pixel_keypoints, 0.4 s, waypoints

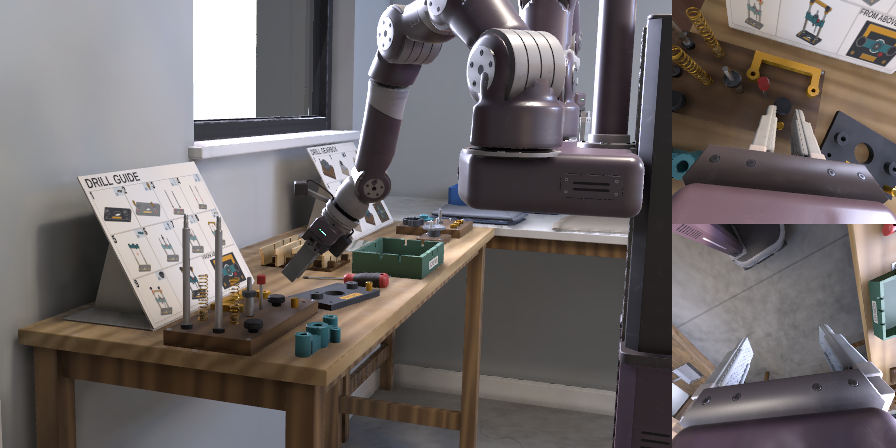R 454 -149 1737, -2 99 15, -83 -10 56, 94. L -78 86 1552, -63 73 28, 26 -14 96, 24. Base. Camera 407, 2 -99 -15

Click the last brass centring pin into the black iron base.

R721304500 L497537505460602505453610505 B500500500
